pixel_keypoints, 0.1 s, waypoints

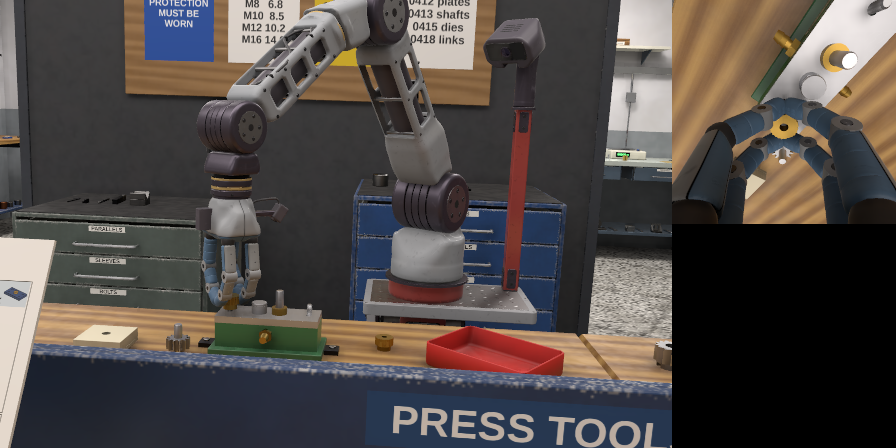R -158 107 1028, -4 99 16, 54 15 -82, 0, tips 19 -4 145, 18 6 146, -18 5 145, -18 -6 146. Camera 363, 3 -99 -17

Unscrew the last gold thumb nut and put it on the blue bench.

R395485499386603493402603507t499512493i500478488m500481489r500521489
